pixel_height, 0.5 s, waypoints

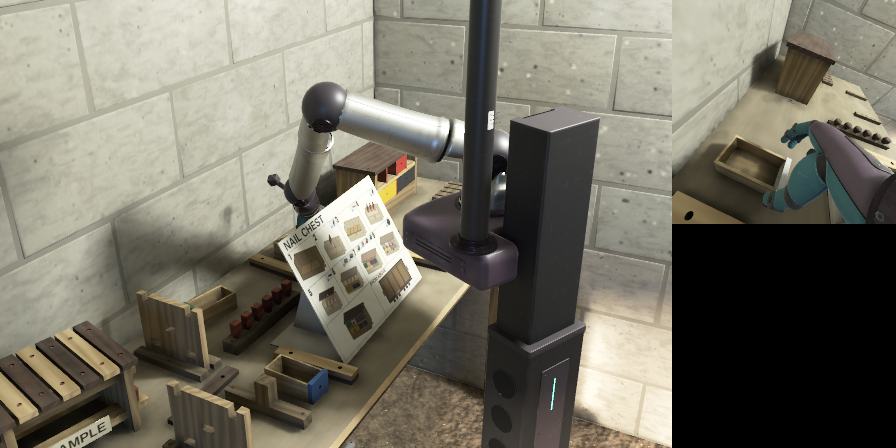R -106 853 1730, -25 95 18, 59 0 81, 76, tips 15 1 125, 24 93 125, 7 92 125, -10 40 66, -21 39 59. Base. Camera 930, -1 43 90, 100 3 0

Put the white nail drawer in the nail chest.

R307247041500500500499t500500500i500499500m500500500r500500499l500500500 B500500500
